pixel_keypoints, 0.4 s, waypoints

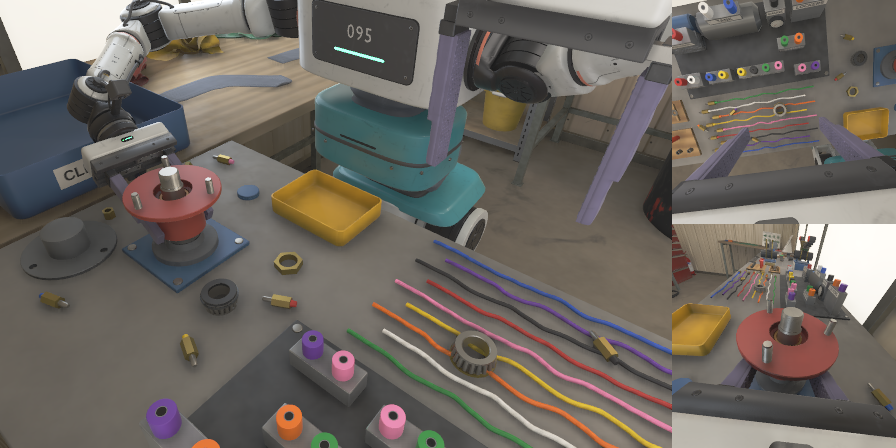R -232 -4 675, 63 76 -19, -70 44 -57, 71. L 152 -43 395, -2 78 62, -77 -40 49, 128. Base. Camera 1326, 2 -79 -62

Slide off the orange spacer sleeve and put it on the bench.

R293358447362431442312464445 L651218558571390523679453576 B500500500
